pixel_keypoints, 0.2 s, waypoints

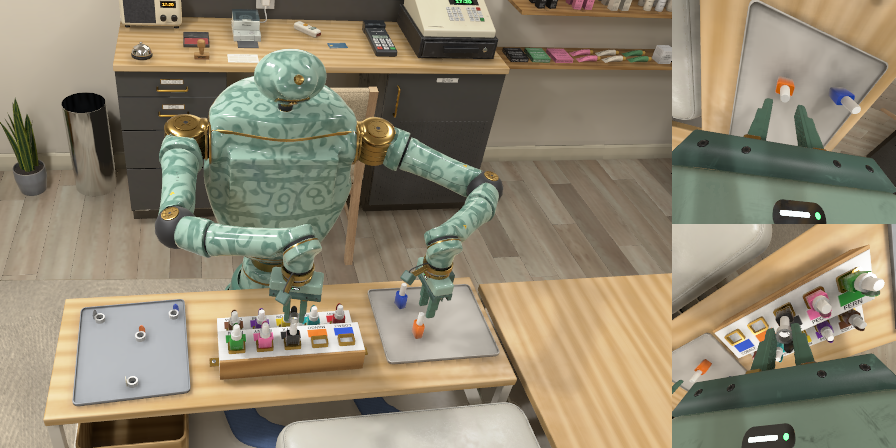R -92 202 1500, -9 78 62, -99 -12 1, 22. L 223 203 1651, -9 78 62, -29 -62 73, 32. Base. Camera 1268, 9 -78 -62

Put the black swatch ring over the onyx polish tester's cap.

R461577501462636502453635501 L595571501 B500500500
